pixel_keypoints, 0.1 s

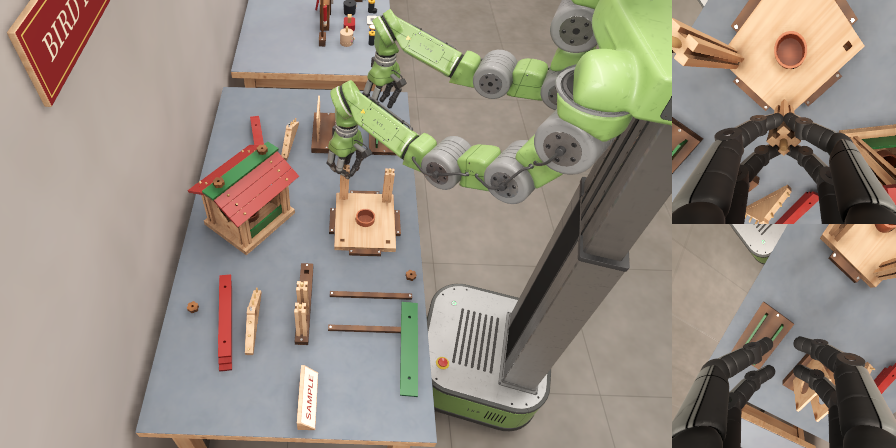R 136 -364 1641, -1 63 78, -81 45 -38, 22, tips 18 -19 147, 18 19 146, -18 19 146, -18 -19 147. L 25 -153 1551, -2 62 78, -74 52 -43, 0, tips 19 6 146, 18 -8 145, -18 -6 146, -18 7 146. Base. Camera 1254, 1 -62 -78

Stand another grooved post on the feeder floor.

R547269500548317499539322501t500500500i500500501m500500501r500500500 L509374503t499484491i501524486m501523488r501476486 B500500500
